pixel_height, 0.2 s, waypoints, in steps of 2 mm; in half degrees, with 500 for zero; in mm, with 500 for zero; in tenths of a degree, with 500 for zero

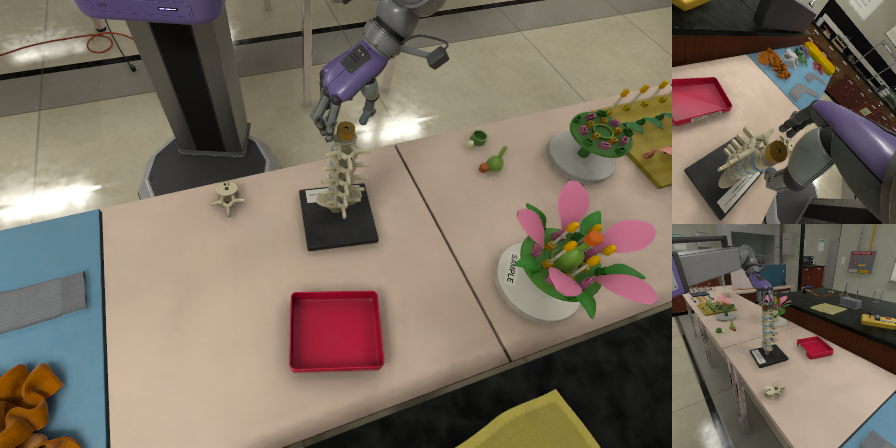R 44 478 485, 1 100 0, -88 0 -48, 58, tips 15 11 122, 24 84 123, 7 84 123, -8 31 78, -19 33 70. Base. Camera 1551, 5 86 51, 100 -6 0

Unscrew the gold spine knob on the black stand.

R345126534500500500494t500504500i500496500m500496500r500500498l501499499 B501500500
